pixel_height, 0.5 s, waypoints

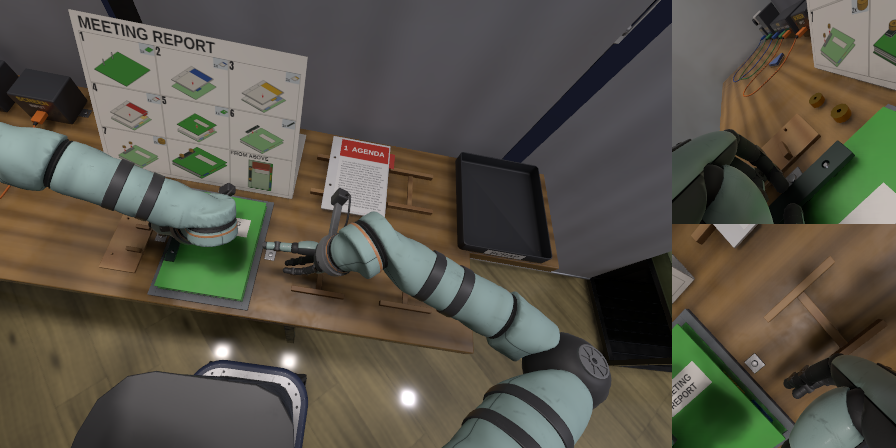R -34 561 191, -93 34 12, 34 94 -4, 81, tips 13 -10 103, 18 89 104, 3 90 105. L -244 646 259, -7 99 8, 99 8 -13, 6, tips 15 -25 91, 15 -51 92, 5 -37 54. Base. Camera 679, 11 90 42, 99 -12 0

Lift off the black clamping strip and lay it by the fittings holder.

R278255117500500501500t500500500i500500500m500500500 L174229055500500500494t501493497i502507496m500499498
